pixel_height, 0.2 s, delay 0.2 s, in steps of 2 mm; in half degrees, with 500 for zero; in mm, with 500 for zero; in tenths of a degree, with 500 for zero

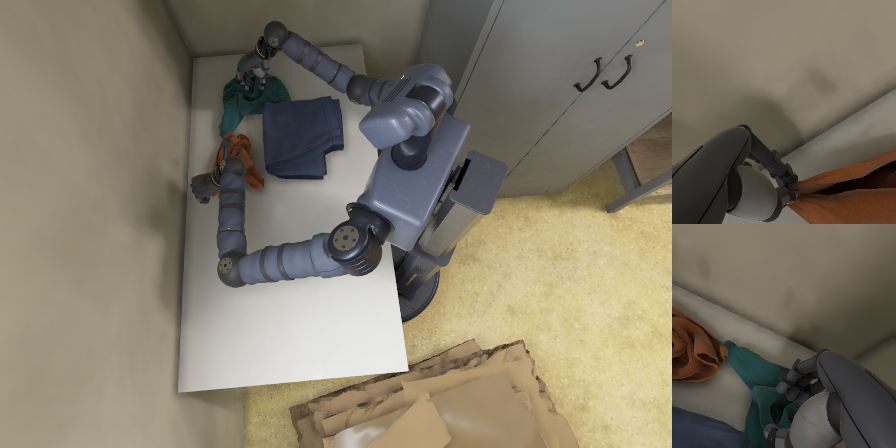R -306 1063 882, -1 99 -11, -100 0 10, 36, tips 15 21 124, 21 72 125, 4 72 125, -13 72 122, -28 74 109. L -459 1159 530, -16 99 4, 98 16 13, 0, tips 17 -38 124, 21 -52 126, 8 -52 126, -12 -47 122, -28 -49 109. Base. Camera 2025, -2 94 33, 100 2 0

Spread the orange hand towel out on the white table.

R253085481500500500501t500500500i500500500m500500500r500500500l500500500 L208204433499512502500t505456474i497527486m497514492r500500500l500499500 B500500500
